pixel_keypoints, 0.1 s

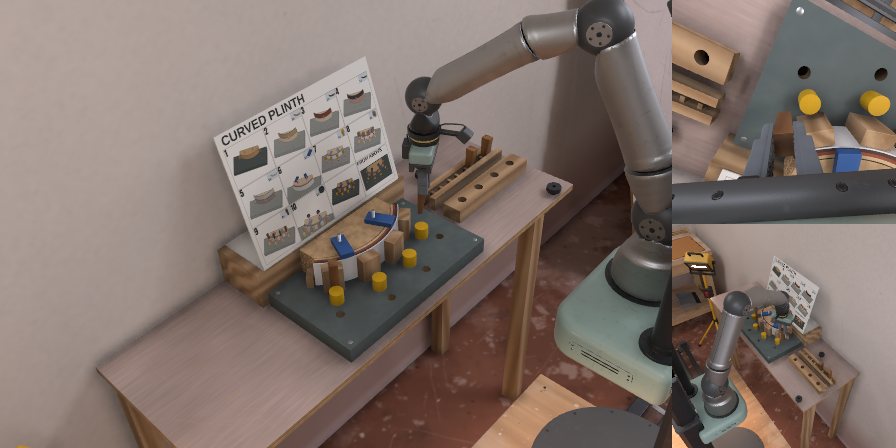R 193 -83 1617, 7 77 63, -25 63 -74, 17. Base. Camera 1958, -7 -78 -63

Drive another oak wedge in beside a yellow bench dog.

R580386487581452484580460491 B500500500
